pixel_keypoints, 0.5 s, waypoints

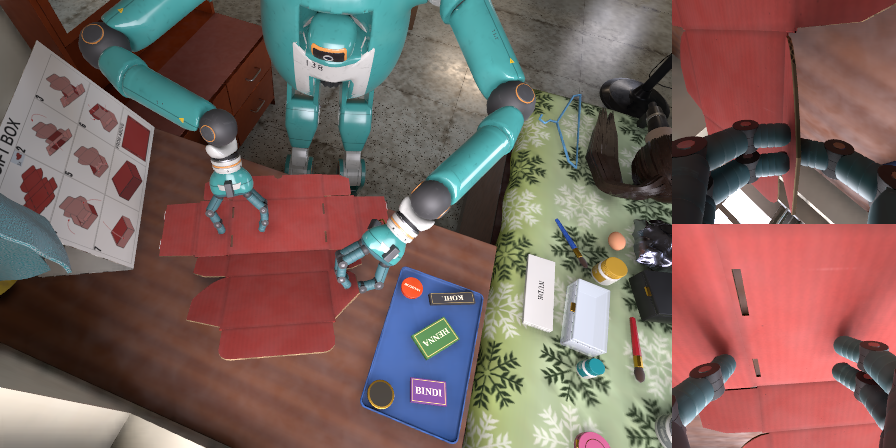R -219 4 881, 5 83 56, 99 -12 8, 76, tips 0 -47 146, 12 46 147, -12 46 146. L 16 119 754, -67 70 24, 72 55 43, 0, tips 0 14 129, 12 -3 130, -12 -2 131. Base. Camera 796, 6 -51 -86

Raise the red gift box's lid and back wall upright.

R397438518384507518428501519t500498500i500507501m500500500 L549527500523607521489572478t500542519i500452520m500452520 B500500500
